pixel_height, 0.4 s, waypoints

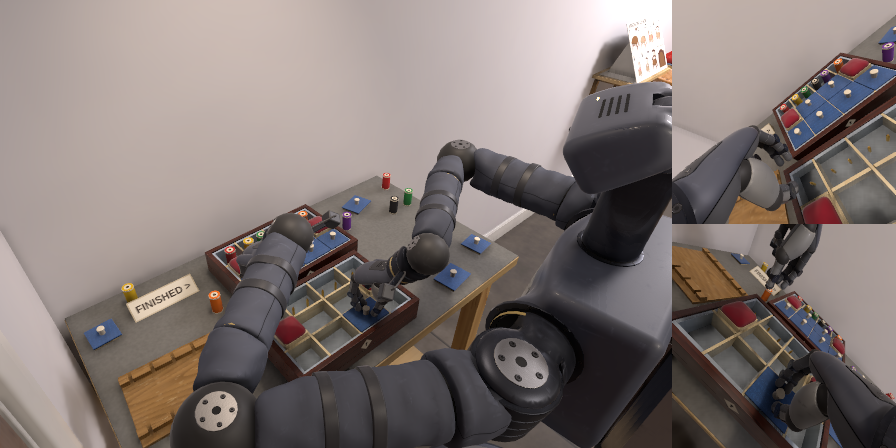R 70 693 623, 0 100 0, -79 0 61, 18, tips 14 31 124, 24 65 126, 6 62 125, -10 42 57, -22 41 51. L -127 623 623, 0 100 0, 65 0 -76, 28, tips 15 -25 125, 24 -68 125, 7 -69 125, -10 -41 66, -21 -39 60. Base. Camera 776, 0 60 80, 100 0 0

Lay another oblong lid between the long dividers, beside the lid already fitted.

R366262122500498500510t501495500i500504500m501506500r500498508l501498507 L270283153500500500499t500499500i500500500m500501500r500500500l500500500 B500500500
